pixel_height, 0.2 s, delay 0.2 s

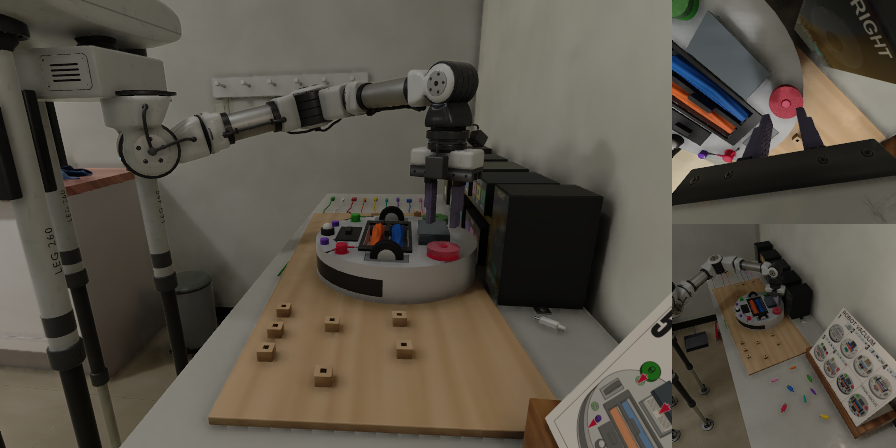R 184 187 641, 0 100 0, 75 0 -66, 34. Base. Camera 339, -1 29 96, 100 2 0

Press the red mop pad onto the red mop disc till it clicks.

R398179216500500500540 B500500500
